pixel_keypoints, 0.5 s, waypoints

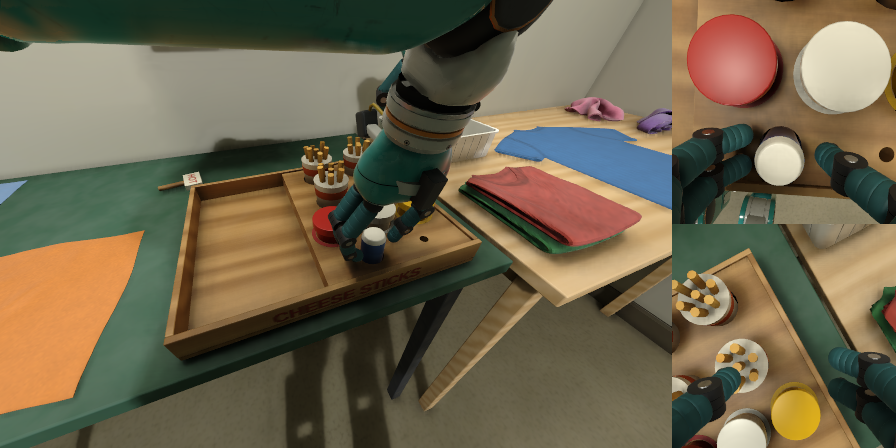R 122 -147 353, 3 50 87, 100 6 -7, 59, tips 0 -38 146, 12 38 147, -12 38 146. L 50 19 300, -10 61 78, 93 -23 29, 42, tips 0 30 146, 12 -29 147, -12 -30 147. Base. Head -20 40. Camera 272, 0 -76 -64

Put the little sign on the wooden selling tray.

R610206500555351499605353500t500500500i500500500m500500500 L575374435564497459516516452t500502500i500498500m500500500 B500500500
